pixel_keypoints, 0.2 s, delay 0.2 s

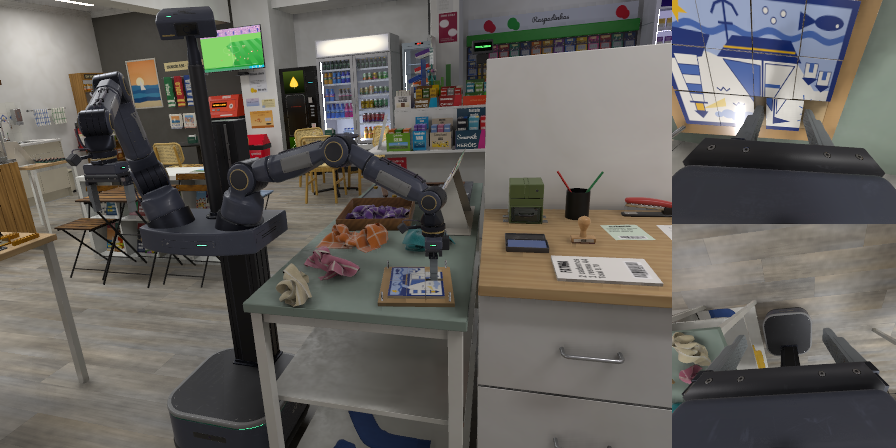R -599 -45 1262, 7 95 29, -94 -2 33, 110. L 287 145 1371, 7 96 29, 18 -29 94, 57. Base. Camera 576, -8 -96 -28

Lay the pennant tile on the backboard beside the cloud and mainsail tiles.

R270408500 L595509511596565501596575499 B500500500
